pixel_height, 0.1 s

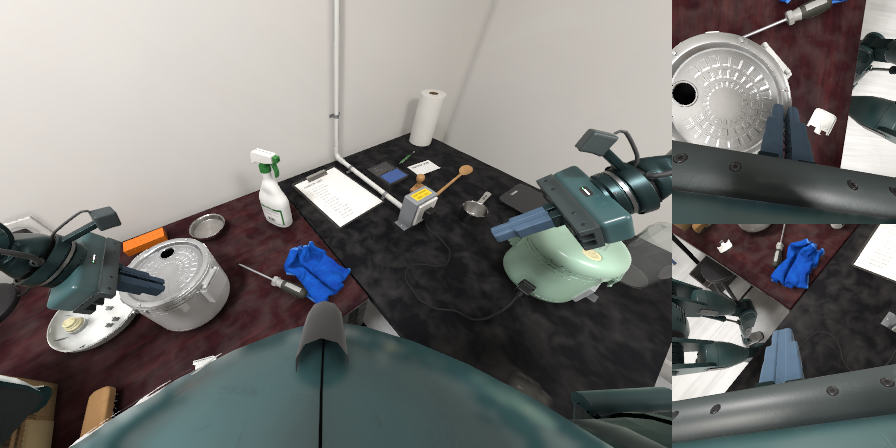R 274 282 239, -70 71 8, 12 1 99, 0. L -333 380 194, 35 91 21, 49 1 -87, 4. Base. Head -2 47. Camera 577, 0 74 68, 100 0 0

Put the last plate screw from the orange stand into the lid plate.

R501232296500500500503 L163283194501500499501 B500500500
